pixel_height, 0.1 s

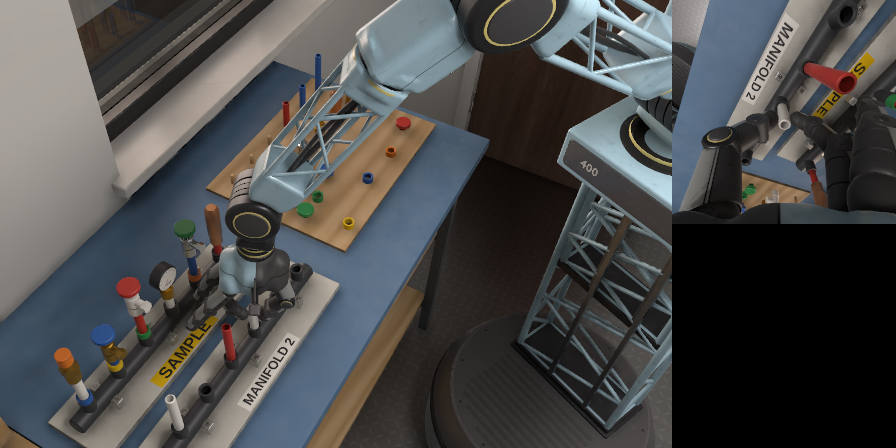R -121 1033 692, -8 100 0, -100 -8 -2, 14, tips 0 -20 175, 30 102 174, 0 18 178, -30 98 176. Base. Camera 1154, 2 75 66, 100 -2 0

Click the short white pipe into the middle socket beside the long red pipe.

R251301147500500500518t500490501i500514490m500510500r500518489 B500500500
